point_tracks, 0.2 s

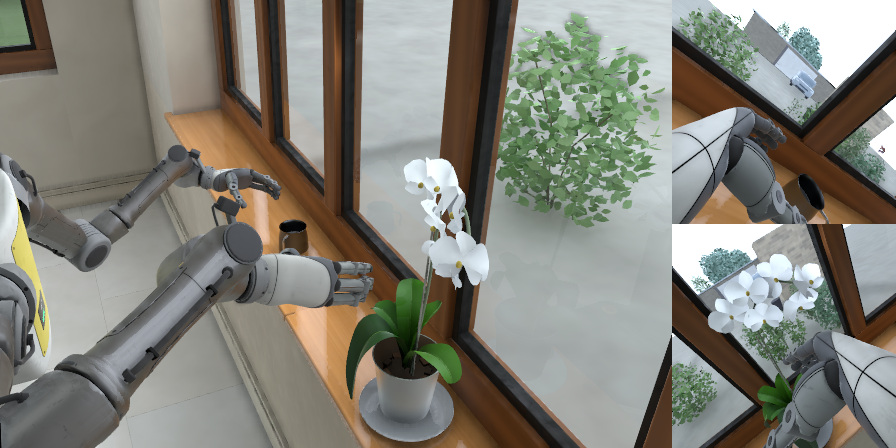R -17 60 953, 21 -4 98, 96 21 -19, 104, tips 9 -10 133, 25 112 135, 7 113 135, -11 113 131. L -204 -76 1744, 66 58 -49, -73 33 -59, 95, tips 10 5 134, 25 -106 135, 6 -107 135, -11 -107 131. Camera 1617, 0 -86 -51
0: (302.5, 273.5, 0.836)
1: (283.7, 254.5, 0.965)
2: (364.3, 273.6, 0.941)
3: (0.009, -0.010, 0.133)
4: (0.025, 0.112, 0.135)
5: (0.007, 0.113, 0.135)
6: (-0.011, 0.113, 0.131)
10: (233.0, 170.5, 1.802)
11: (241.3, 201.3, 1.710)
12: (275.8, 188.1, 1.778)
13: (0.010, 0.005, 0.134)
14: (0.025, -0.106, 0.135)
15: (0.006, -0.107, 0.135)
16: (-0.011, -0.107, 0.131)

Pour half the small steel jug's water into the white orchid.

0: (302.4, 273.3, 0.836)
1: (283.6, 254.3, 0.965)
2: (364.3, 273.4, 0.941)
10: (237.3, 178.8, 1.826)
11: (245.3, 209.8, 1.733)
12: (279.5, 196.3, 1.800)
13: (0.009, 0.005, 0.134)
14: (0.025, -0.107, 0.135)
